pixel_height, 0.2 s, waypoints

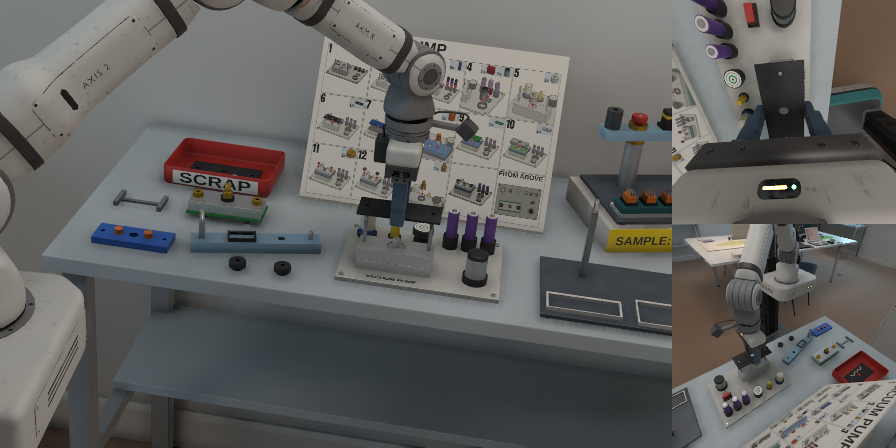R 152 754 1507, 1 100 0, -16 0 -99, 55. Base. Camera 863, 3 46 89, 100 -7 0

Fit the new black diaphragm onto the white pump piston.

R398214097500500500490
